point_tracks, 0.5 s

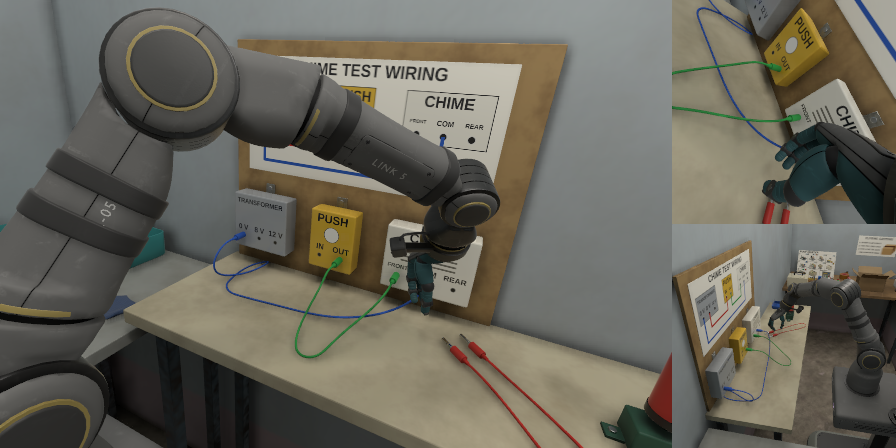R 136 124 539, 3 97 23, -7 -23 97, 25, tips 13 20 104, 18 58 105, 3 58 105. Base. Camera 1243, 9 -94 -33
0: (422.3, 227.7, 0.512)
1: (424.7, 307.4, 0.517)
2: (415.8, 294.5, 0.561)
3: (0.013, 0.020, 0.104)
4: (0.018, 0.058, 0.105)
5: (0.003, 0.058, 0.105)
base: (0.000, 0.000, 0.000)

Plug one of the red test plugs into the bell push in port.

0: (444.6, 237.7, 0.502)
1: (434.3, 317.8, 0.510)
2: (436.3, 304.8, 0.552)
3: (0.013, 0.021, 0.104)
4: (0.017, 0.059, 0.105)
5: (0.003, 0.059, 0.105)
